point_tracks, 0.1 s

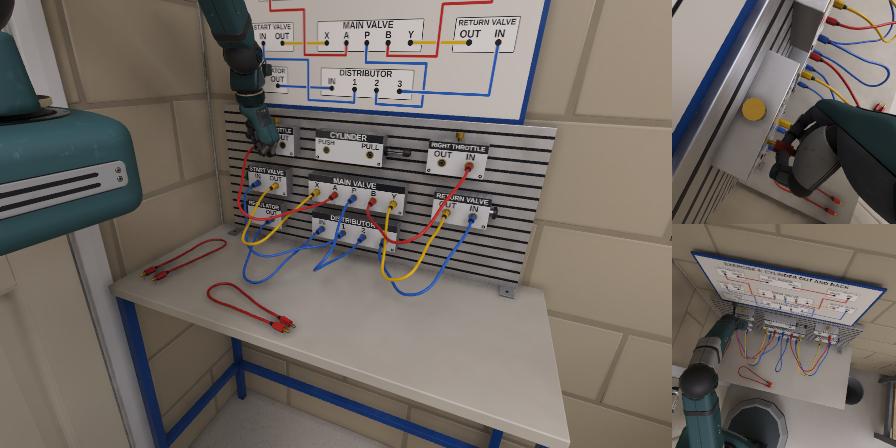R -203 -192 924, -44 39 81, 63 77 -2, 0, tips 17 36 105, 19 57 107, 6 45 63. Camera 466, 2 -92 -39
0: (269.5, 118.9, 0.826)
1: (253.2, 145.0, 0.924)
2: (258.1, 151.0, 0.923)
3: (0.017, 0.036, 0.105)
4: (0.019, 0.057, 0.107)
5: (0.006, 0.045, 0.063)

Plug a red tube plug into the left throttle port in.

0: (270.1, 118.0, 0.829)
1: (254.0, 144.2, 0.927)
2: (258.8, 150.1, 0.926)
3: (0.020, 0.052, 0.098)
4: (0.024, 0.038, 0.093)
